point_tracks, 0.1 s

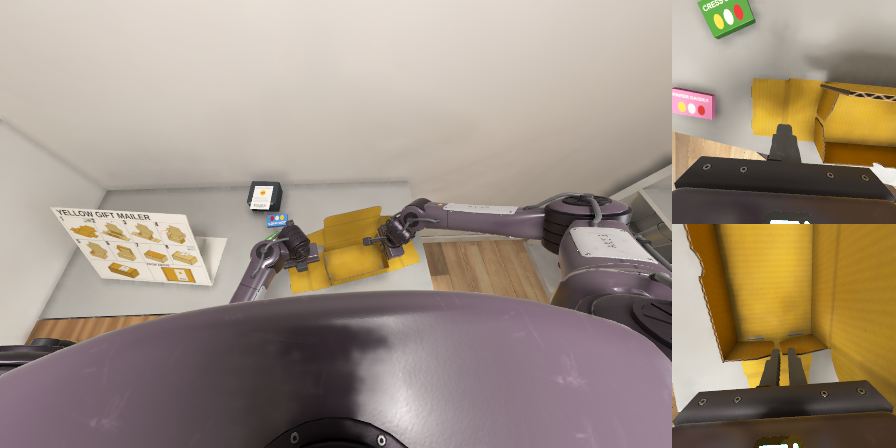R 177 88 828, -3 33 94, -27 -91 31, 11. L -109 141 763, 0 46 89, 97 -22 11, 0. Base. Camera 842, 0 -47 -88
0: (391.5, 238.0, 0.715)
1: (384.3, 250.7, 0.824)
2: (381.6, 242.9, 0.833)
10: (297.9, 252.1, 0.657)
11: (306.0, 263.6, 0.765)
12: (300.2, 265.0, 0.762)
base: (0.000, 0.000, 0.000)

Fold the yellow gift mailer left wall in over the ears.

0: (390.8, 238.8, 0.725)
1: (384.0, 251.8, 0.833)
2: (381.0, 243.5, 0.844)
10: (283.4, 258.0, 0.673)
11: (293.2, 268.6, 0.780)
12: (287.5, 269.9, 0.778)
